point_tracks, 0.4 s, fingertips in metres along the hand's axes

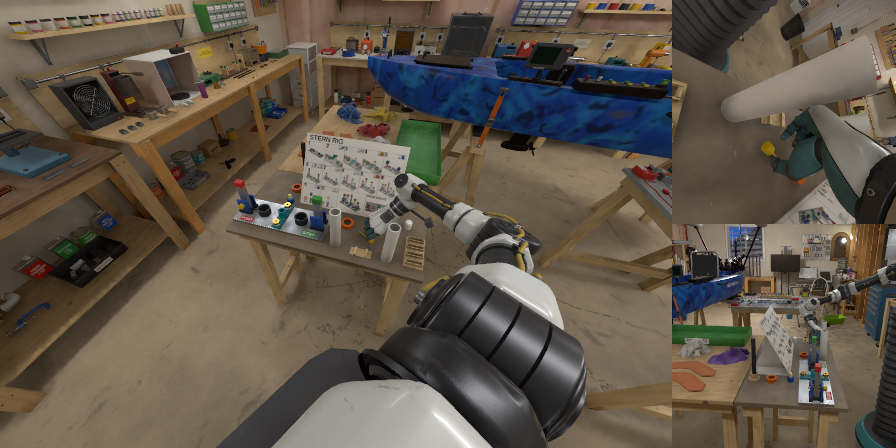R 137 42 837, -25 42 87, -76 48 -45, 18, tips 15 23 124, 15 70 125, 7 43 74, -10 40 66, -21 39 59. Base. Head -41 47. Camera 1546, 0 -68 -73
0: (386.2, 220.5, 0.732)
1: (375.2, 231.7, 0.846)
2: (368.2, 236.8, 0.829)
3 thumb: (0.015, 0.023, 0.124)
4 index: (0.015, 0.070, 0.125)
5 middle: (0.007, 0.043, 0.074)
6 ring: (-0.010, 0.040, 0.066)
7 little: (-0.021, 0.039, 0.059)
base: (0.000, 0.000, 0.000)
head: (-0.720, 0.817)

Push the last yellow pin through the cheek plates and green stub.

0: (384.8, 226.1, 0.753)
1: (374.3, 236.3, 0.866)
2: (367.5, 241.3, 0.850)
5 middle: (0.007, 0.043, 0.073)
head: (-0.717, 0.818)
